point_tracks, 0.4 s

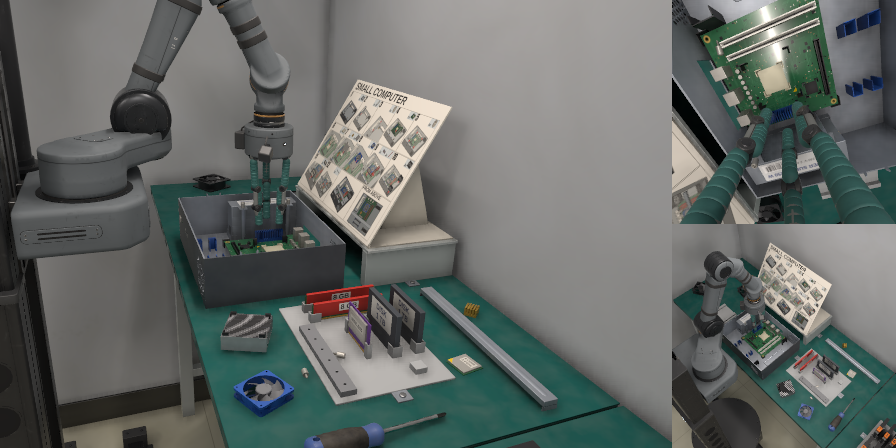R -147 -17 1208, -5 94 35, -71 21 -67, 34. Base. Camera 491, 5 -93 -35
0: (267.8, 161.3, 1.166)
1: (277.0, 212.6, 1.226)
2: (257.2, 217.6, 1.190)
base: (0.000, 0.000, 0.000)

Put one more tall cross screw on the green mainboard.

0: (270.6, 148.9, 1.113)
1: (282.7, 205.1, 1.162)
2: (256.6, 205.7, 1.149)
